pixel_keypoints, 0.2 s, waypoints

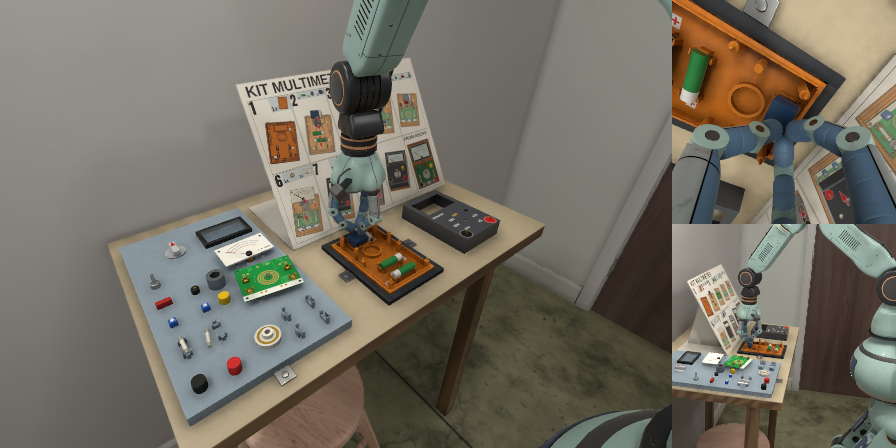R 40 4 669, 2 84 54, -60 -42 68, 3, tips 0 -10 143, 8 6 143, -8 4 142. Camera 399, -1 -83 -55

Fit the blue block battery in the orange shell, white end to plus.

R522415498524505502517499496t500516492i481488486m518490487
